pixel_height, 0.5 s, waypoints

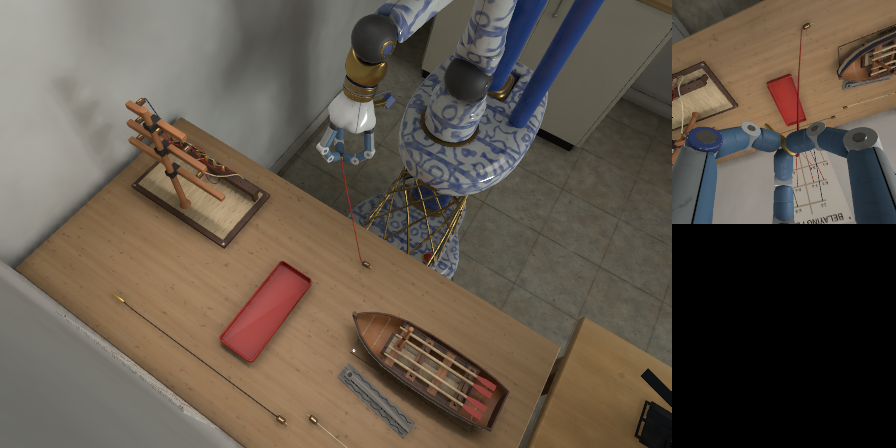R 50 774 559, -16 95 -27, 13 -25 -96, 7, tips 0 -12 132, 10 5 131, -10 5 131. Base. Camera 1152, 5 88 47, 100 -6 0

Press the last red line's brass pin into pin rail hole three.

R268137312472528504493t500500501i493499496m507498496
